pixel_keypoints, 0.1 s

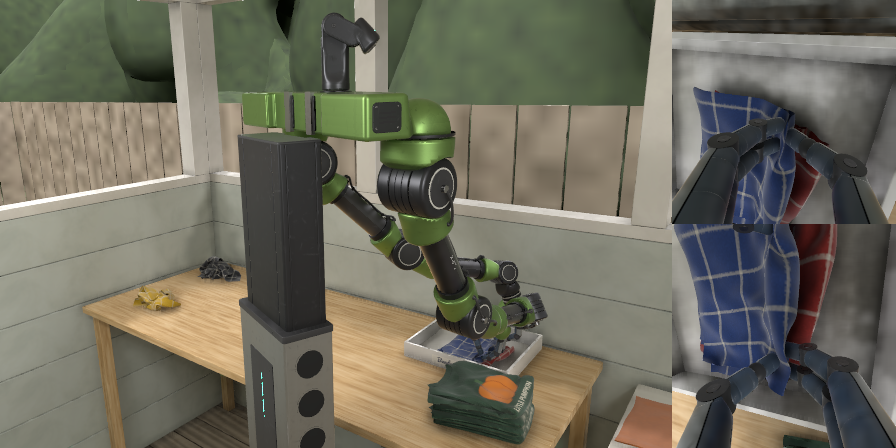R 452 394 1690, -14 84 52, 79 41 -45, 0, tips 0 -12 144, 12 5 145, -12 2 146. L 533 366 1794, -14 84 52, 79 41 -46, 0, tips 0 9 144, 12 -7 146, -12 -9 145. Base. Camera 1659, -2 -97 -25

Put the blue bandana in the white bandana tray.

R658647500644689500650694500t500504499i500498499m500496498 L675625500666670500660665500t500495498i500505498m500504498 B500500500
